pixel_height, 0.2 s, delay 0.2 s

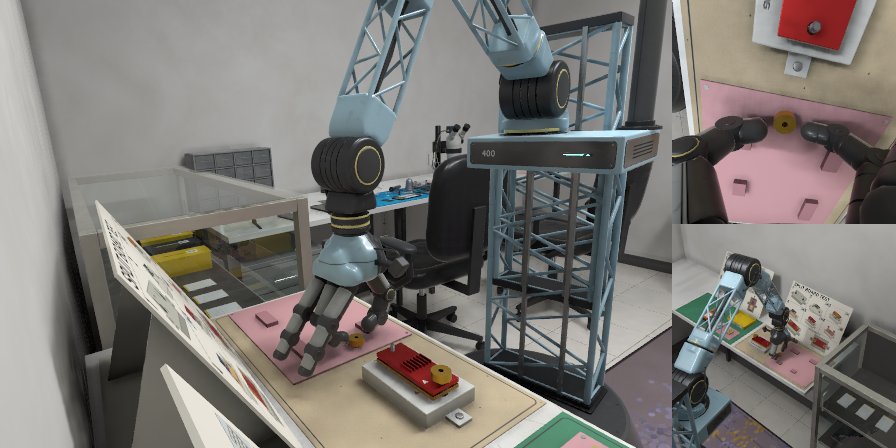R 13 340 615, 0 100 0, -74 -1 -67, 34, tips 0 -29 158, 30 124 157, 0 28 160, -30 124 157. Camera 357, -1 24 97, 100 6 0

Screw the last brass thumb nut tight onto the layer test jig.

R355340007500500500499t500500500i500499501m500501500r500500501
